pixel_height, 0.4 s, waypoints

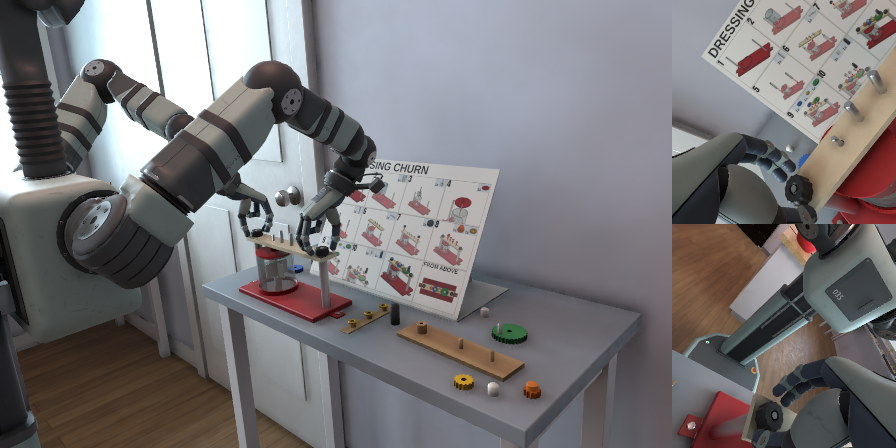R -53 329 995, 0 100 1, -93 0 -37, 34, tips 12 16 104, 20 63 105, 5 63 105, -8 33 56. L -204 330 1157, -1 100 0, -75 -1 -66, 35, tips 13 -16 104, 20 -63 105, 5 -63 105, -8 -33 56. Base. Camera 469, -2 27 96, 100 7 0

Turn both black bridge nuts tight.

R320248136500436500501t500500500i500500500m500500500r500500499 L256230135501435498500t500500500i500500500m500500500r500500499 B500500500
